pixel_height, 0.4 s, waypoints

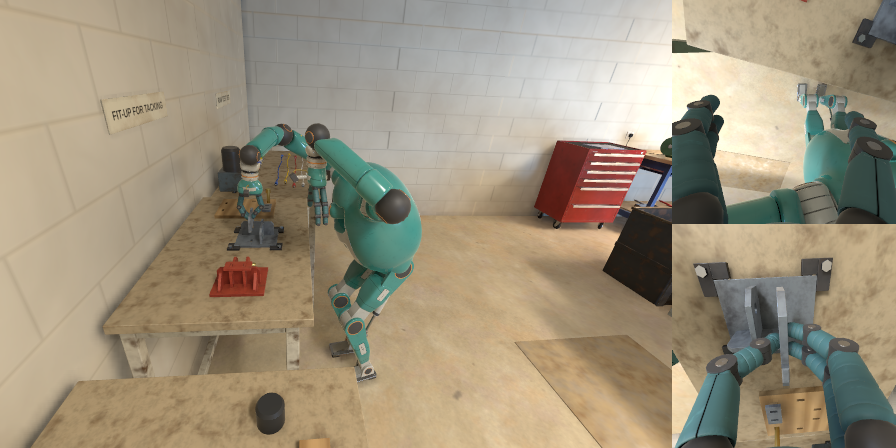R -307 506 1112, -6 100 1, -99 -6 -11, 1, tips 0 -10 145, 12 9 146, -12 8 147. L -45 395 922, 0 100 0, -31 0 95, 126, tips 0 75 145, 12 -74 147, -12 -74 147. Base. Camera 619, 2 43 90, 100 -5 0

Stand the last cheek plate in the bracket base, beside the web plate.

R250216104500500500499t500529482i500476487m500473484 L315210224 B500500500
